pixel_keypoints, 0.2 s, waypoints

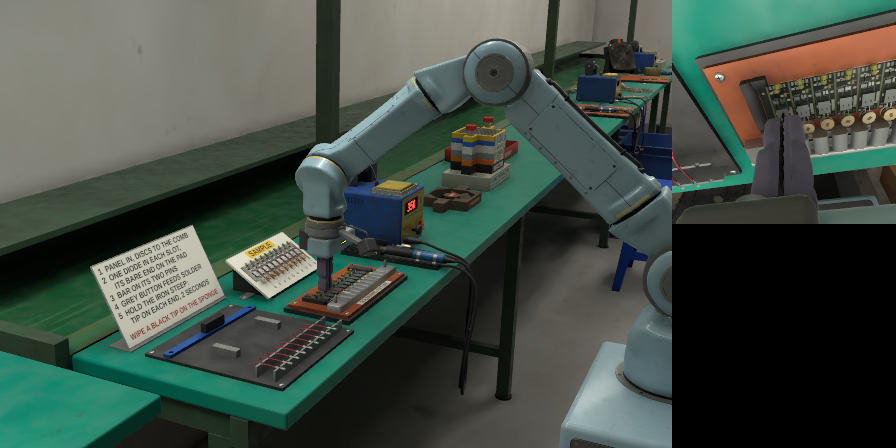R -19 101 1458, -1 96 29, 45 -25 86, 1. Base. Camera 546, 1 -96 -28

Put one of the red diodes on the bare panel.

R486494503484595504489591501 B500499500
